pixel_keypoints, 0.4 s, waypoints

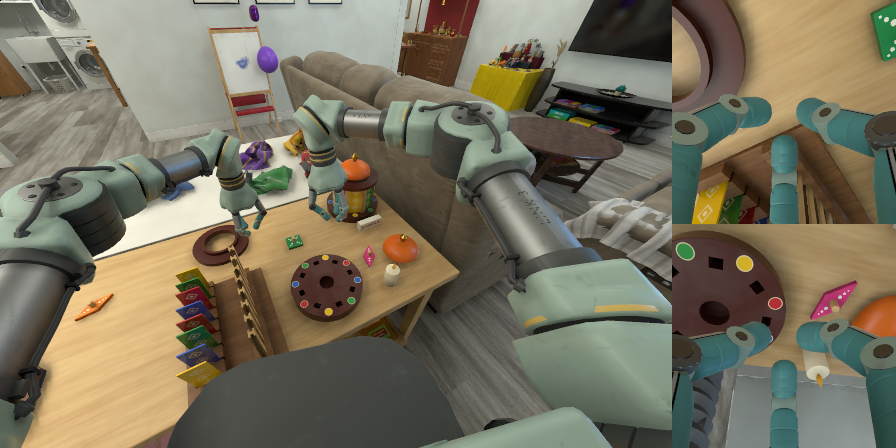R -5 -26 620, 15 78 61, 97 -22 5, 20, tips 0 -18 146, 15 9 146, -16 9 146. L -255 10 683, 0 73 69, 89 -31 33, 20, tips 0 18 146, 16 -9 147, -16 -9 147. Base. Head -12 43. Camera 584, 0 -73 -69

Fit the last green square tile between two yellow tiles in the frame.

R489423499491486500503482499t500500500i500500500m500500500 L401454500420500500406507500t500499500i500500500m500500500 B501481424
